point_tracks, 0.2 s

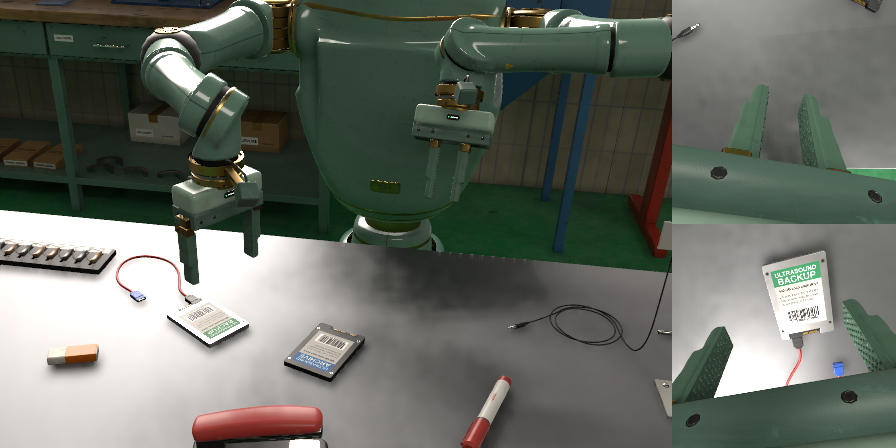R -153 48 966, -2 88 47, -69 32 -65, 90. L 155 -46 1046, -16 99 2, -95 -16 26, 26. Camera 595, 2 -89 -46
0: (216.5, 177.5, 0.910)
1: (252.5, 245.0, 1.002)
2: (187.6, 274.2, 0.931)
10: (455.5, 109.8, 1.043)
11: (426.2, 189.1, 1.052)
12: (457.3, 193.9, 1.040)

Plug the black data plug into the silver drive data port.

0: (216.6, 163.7, 0.908)
1: (253.0, 232.1, 1.000)
2: (188.0, 260.8, 0.930)
10: (455.6, 109.8, 1.043)
11: (426.4, 189.2, 1.052)
12: (457.5, 193.9, 1.040)
